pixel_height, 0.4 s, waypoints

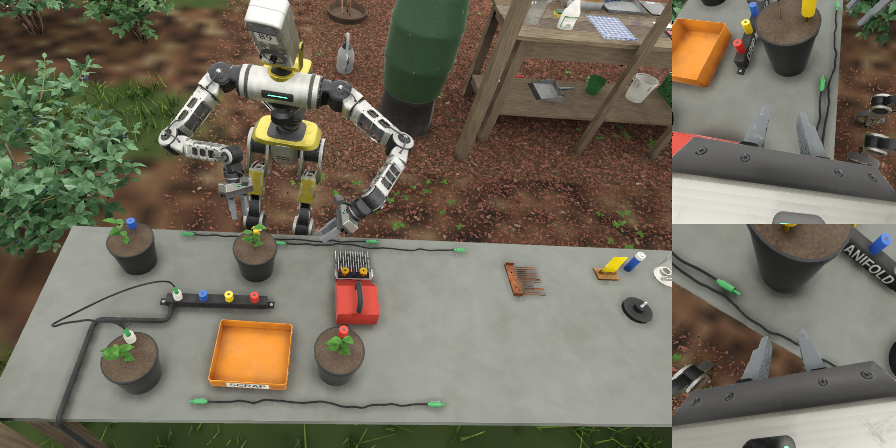R -235 1191 1025, 14 85 -51, -70 -28 -66, 36. L 63 1140 912, -68 70 -19, -4 23 97, 36. Base. Camera 1295, 7 76 64, 100 -9 0

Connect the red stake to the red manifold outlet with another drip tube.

R215216095525476531500 L348230127510495452500 B500500500
